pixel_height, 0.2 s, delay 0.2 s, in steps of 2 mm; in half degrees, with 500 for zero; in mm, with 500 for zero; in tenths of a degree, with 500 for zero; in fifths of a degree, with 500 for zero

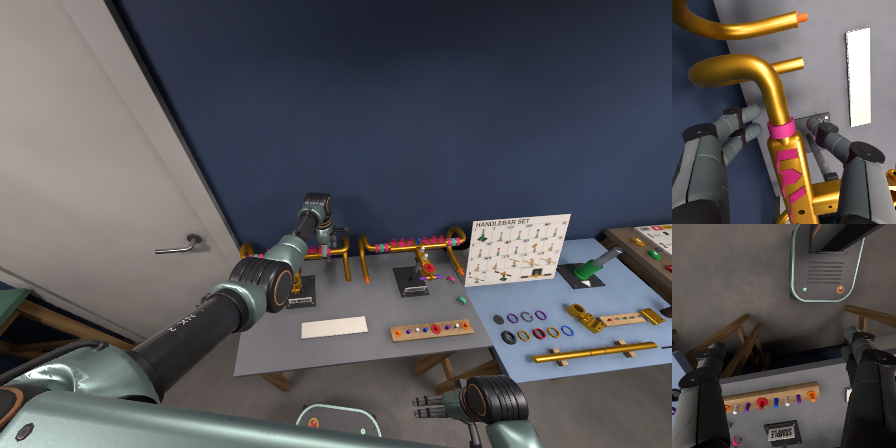R 284 749 41, -2 100 -1, -100 -2 5, 126, tips 0 -75 146, 12 74 147, -12 74 147. L -24 692 501, 13 99 -4, -16 -2 -99, 50, tips 0 34 146, 12 -33 146, -12 -32 147. Base. Head 6 47. Camera 1693, 0 73 68, 100 0 0

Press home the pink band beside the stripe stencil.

R445409472500500500500i500500500m500500500 L329251500500500500499t500500500i500500500m500499500 B500500500
